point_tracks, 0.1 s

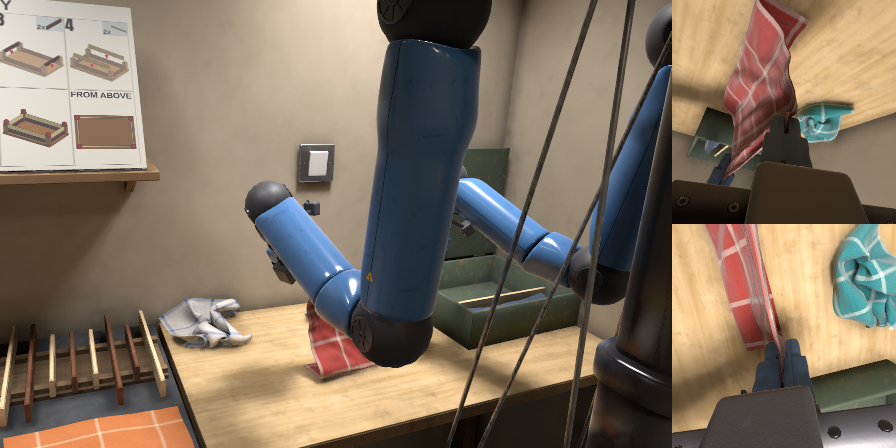R 148 115 1153, -28 90 33, -46 -43 77, 6. L -36 126 1045, 32 71 63, -77 -19 60, 2. Base. Camera 549, 5 -96 -26
0: (427.9, 226.4, 1.113)
1: (411.5, 282.8, 1.143)
2: (404.3, 276.1, 1.163)
10: (291.7, 247.0, 0.969)
11: (311.2, 289.6, 1.052)
12: (320.2, 292.8, 1.039)
base: (0.000, 0.000, 0.000)

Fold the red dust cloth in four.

0: (427.9, 217.6, 1.107)
1: (408.0, 271.9, 1.145)
2: (402.7, 266.5, 1.160)
10: (284.9, 237.6, 0.965)
11: (307.5, 276.5, 1.053)
12: (315.1, 280.2, 1.041)
